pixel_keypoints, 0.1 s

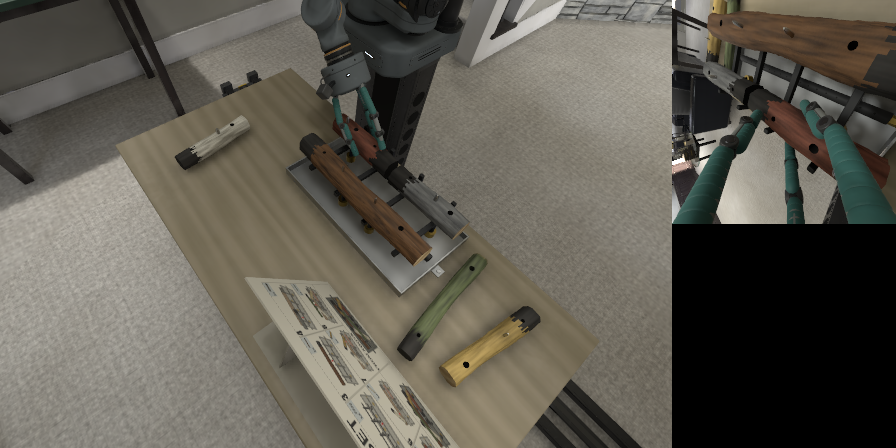R 85 -196 815, 37 82 43, -92 37 10, 68. Base. Camera 714, 4 -51 -86

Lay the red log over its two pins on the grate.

R516308500552367499515391501 B500500500
